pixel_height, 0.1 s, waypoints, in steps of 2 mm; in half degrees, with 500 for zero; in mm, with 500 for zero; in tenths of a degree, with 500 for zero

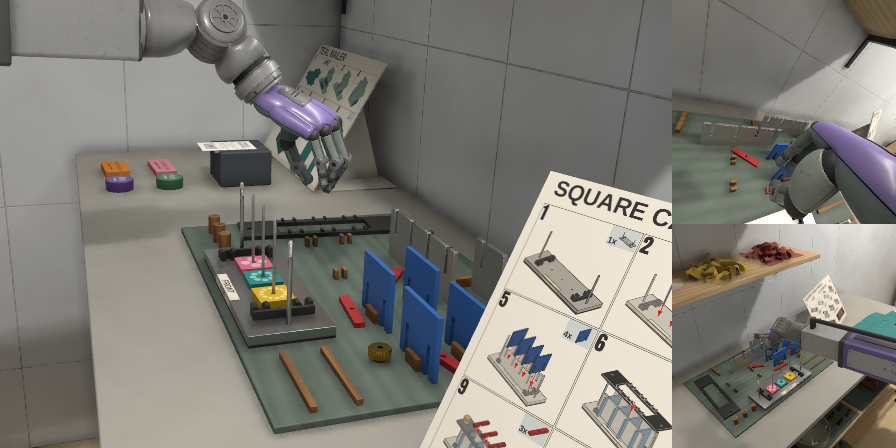R -12 255 967, 13 98 14, 94 -8 -32, 19, tips 16 31 121, 21 64 123, 4 66 122, -13 68 120, -28 70 108. Base. Camera 1229, 1 32 95, 100 -4 0

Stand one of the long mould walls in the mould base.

R356184478492467503505t500497501i500503500m500502500r500500500l500502500 B499500500
